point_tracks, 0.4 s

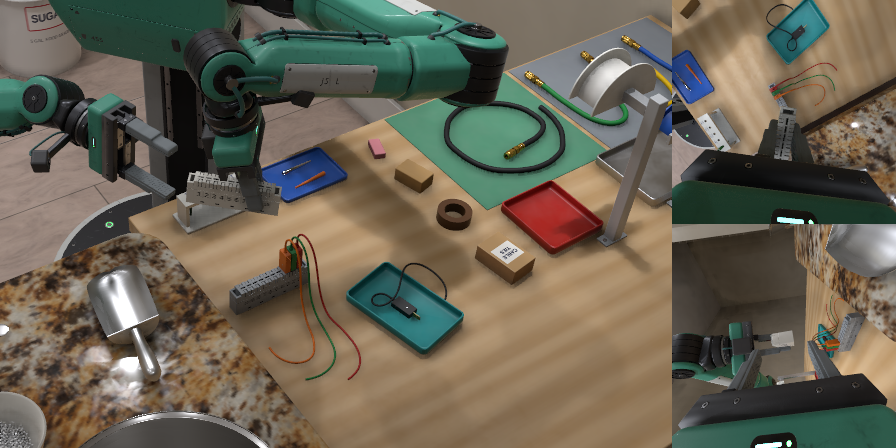R -231 -74 1409, 82 47 -32, -15 72 68, 68. L -107 -39 1391, 16 73 67, -6 68 -73, 19. Camera 1973, 7 -73 -68
0: (98.0, 129.2, 1.448)
1: (165.5, 143.5, 1.380)
2: (163.1, 192.6, 1.439)
10: (234.3, 122.2, 1.311)
11: (253.0, 203.4, 1.377)
12: (256.5, 183.9, 1.405)

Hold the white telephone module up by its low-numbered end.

0: (98.3, 129.1, 1.448)
1: (165.9, 143.4, 1.380)
2: (163.4, 192.5, 1.440)
10: (230.4, 123.2, 1.306)
11: (249.8, 199.9, 1.378)
12: (251.6, 190.0, 1.393)
